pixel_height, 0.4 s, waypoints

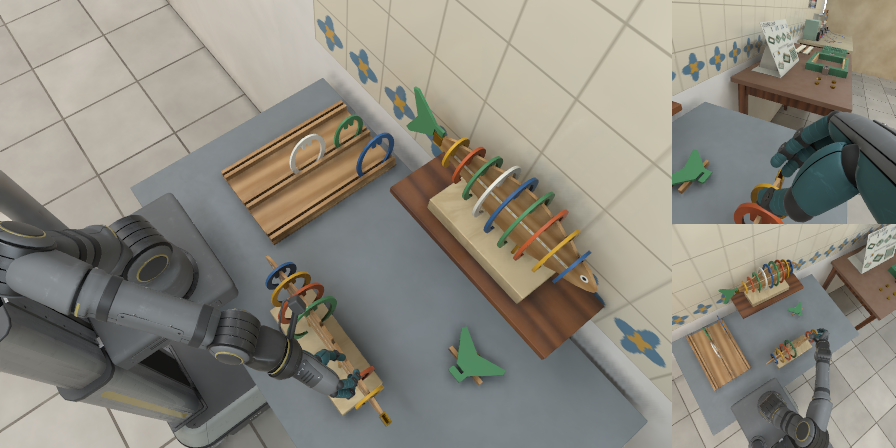R 13 846 142, 50 80 34, 57 -1 -82, 22, tips 12 22 104, 17 56 106, 3 57 105. Base. Camera 1145, -1 90 43, 100 1 0

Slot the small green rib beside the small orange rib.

R344298360500499500500t500500500i500500500m500500500 B500500500
